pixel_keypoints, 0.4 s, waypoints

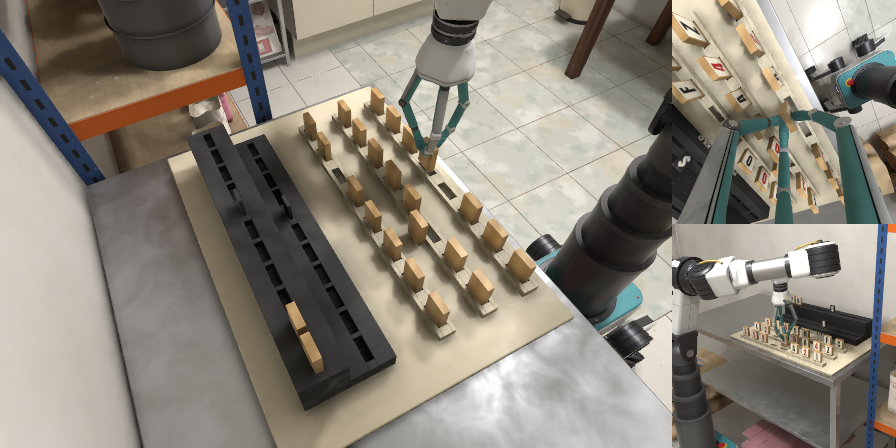R 154 -133 762, -2 61 79, 83 45 -33, 8, tips 0 -5 200, 16 10 200, -6 3 200. Base. Camera 1457, -5 -58 -81

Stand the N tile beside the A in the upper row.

R575296368557391385569400386t500515493i481488492m517490491 B500500500
